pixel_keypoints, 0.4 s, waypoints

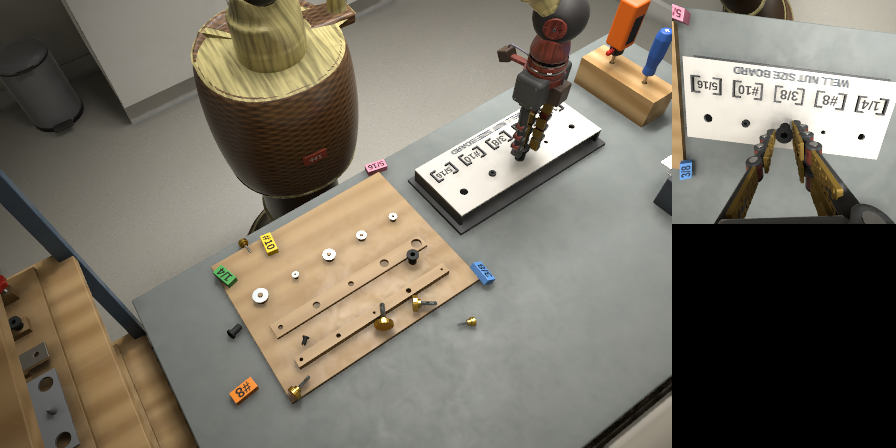R 367 -158 1055, 8 59 81, 74 -57 35, 27. Base. Camera 891, -9 -57 -81

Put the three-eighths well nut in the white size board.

R698310506678389507691372505 B500500500
